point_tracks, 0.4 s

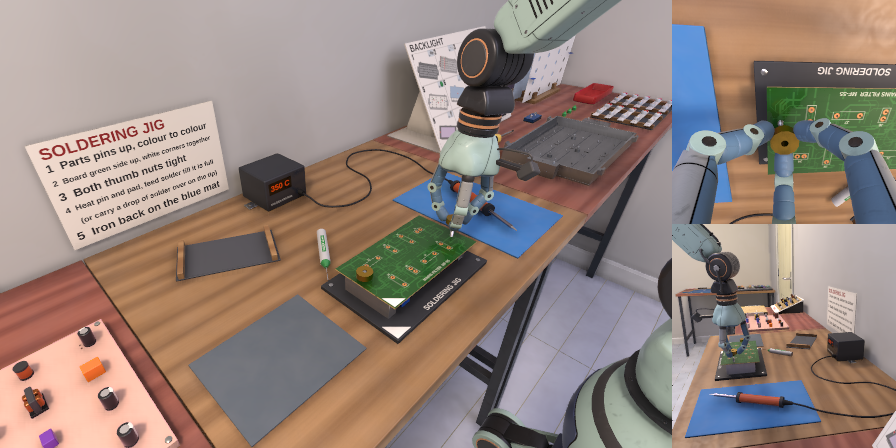R 201 -11 667, -6 86 51, -96 9 -27, 21, tips 0 -19 147, 16 9 147, -16 9 147. Base. Camera 1269, -2 -83 -56
0: (470.6, 148.7, 0.606)
1: (464.4, 215.2, 0.673)
2: (443.1, 217.4, 0.662)
3: (0.000, -0.019, 0.147)
4: (0.016, 0.009, 0.147)
5: (-0.016, 0.009, 0.147)
base: (0.000, 0.000, 0.000)

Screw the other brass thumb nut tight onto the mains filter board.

0: (469.9, 150.2, 0.607)
1: (460.6, 216.6, 0.673)
2: (446.9, 218.2, 0.666)
3: (0.000, -0.015, 0.145)
4: (0.011, 0.006, 0.144)
5: (-0.010, 0.006, 0.144)
